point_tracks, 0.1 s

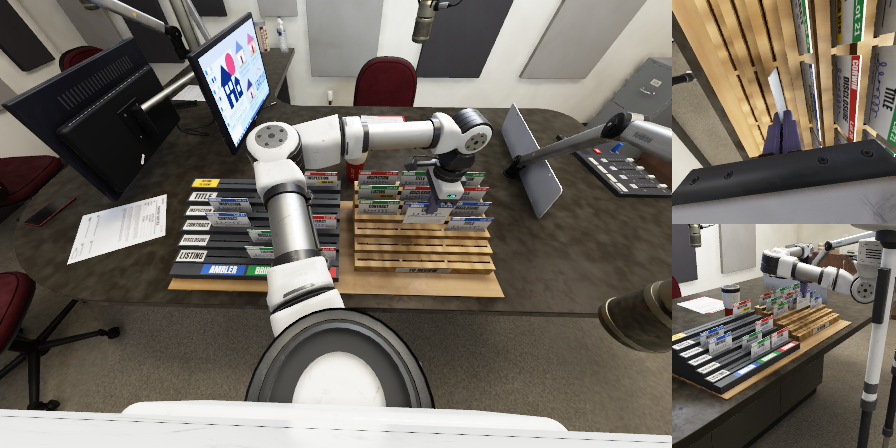R 255 -42 608, 1 60 80, 2 -80 60, 1. Base. Head 2 52. Camera 634, 0 -61 -79
0: (446.1, 173.0, 0.512)
1: (430.0, 210.5, 0.602)
2: (428.2, 204.6, 0.614)
base: (0.000, 0.000, 0.000)
head: (0.030, 0.914)

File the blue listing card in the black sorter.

0: (434.1, 165.4, 0.489)
1: (419.1, 205.4, 0.579)
2: (417.6, 199.7, 0.591)
